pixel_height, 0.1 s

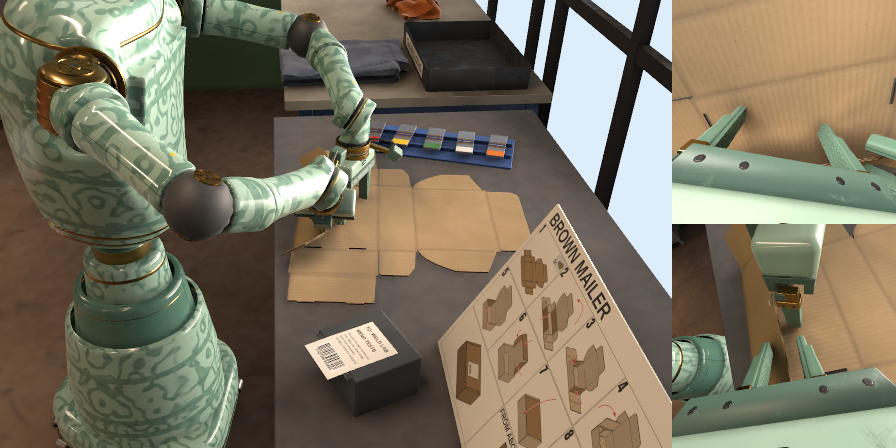R -16 748 1153, 4 75 66, 100 2 -8, 35. L 36 779 1248, 0 100 0, -45 0 -89, 100. Base. Camera 794, 0 55 83, 100 0 0

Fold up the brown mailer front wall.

R327223031497500498499 L351206010499500501499 B500500500
